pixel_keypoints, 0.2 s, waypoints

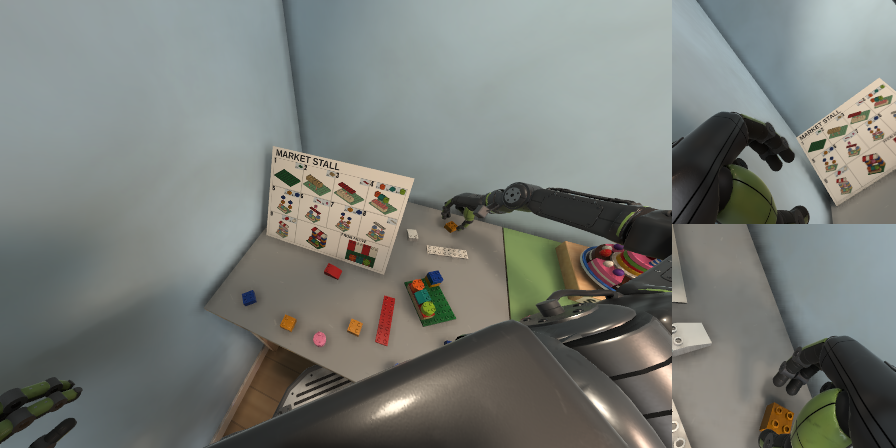R 390 -9 746, -2 64 77, -42 -71 57, 42, tips 15 18 124, 24 75 126, 6 75 125, -10 40 66, -22 39 60. L -344 236 280, 33 -13 93, -29 93 23, 42, tips 15 -18 124, 24 -76 126, 6 -75 125, -10 -40 66, -21 -39 59. Base. Head -19 51. Camera 637, 0 -63 -77

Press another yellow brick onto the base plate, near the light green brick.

R636453529624499531613484521t500500500i500501500m500501500r500500500l500500500 L081917501t500500500i500499500m500500500r500500500l500500499 B500500500
